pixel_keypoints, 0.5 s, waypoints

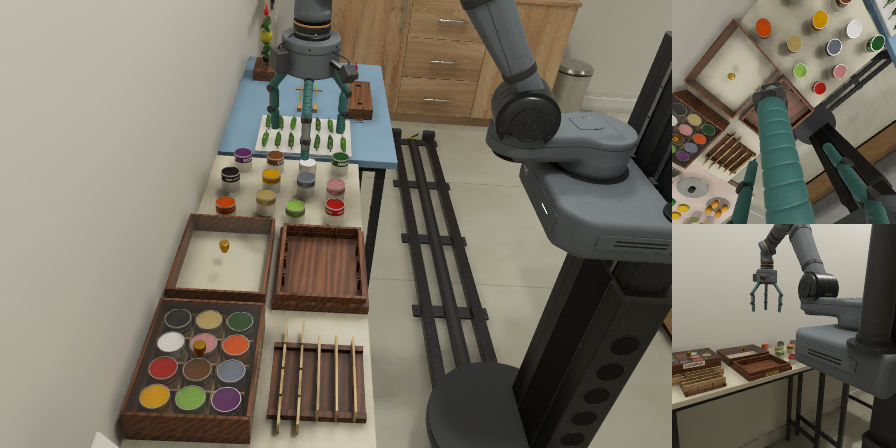R -55 -159 1076, -7 80 60, 1 -60 80, 128. Base. Camera 802, 7 -80 -60

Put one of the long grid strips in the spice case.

R471344546 B500500500
